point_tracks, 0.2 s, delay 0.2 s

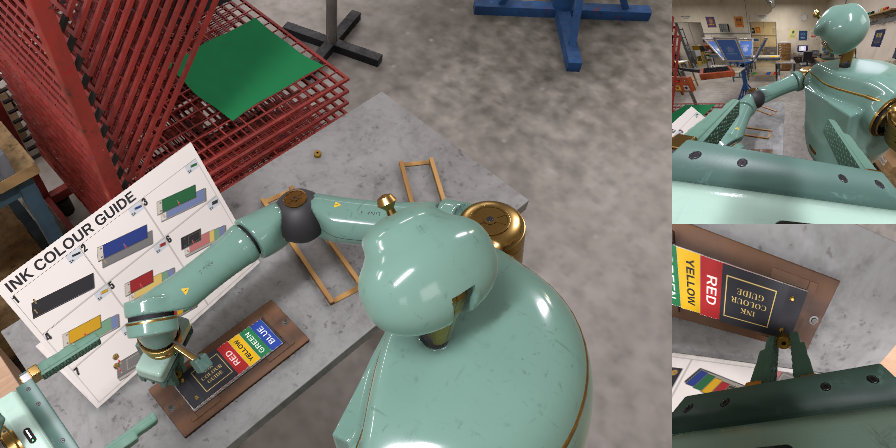R -287 268 1223, -1 60 80, -30 76 -57, 17. L -259 188 810, 74 -49 46, 64 73 -25, 110. Base. Camera 1201, 0 -60 -80
0: (161.4, 341.8, 1.127)
1: (179.1, 363.5, 1.234)
2: (170.2, 381.8, 1.213)
10: (21.0, 447.1, 0.755)
11: (148.5, 425.6, 0.794)
12: (86.8, 339.7, 0.826)
base: (0.000, 0.000, 0.000)

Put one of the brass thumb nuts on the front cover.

0: (165.7, 344.2, 1.134)
1: (181.0, 369.6, 1.236)
2: (176.2, 379.6, 1.224)
10: (21.1, 447.0, 0.755)
11: (148.5, 425.5, 0.794)
12: (86.9, 339.6, 0.826)
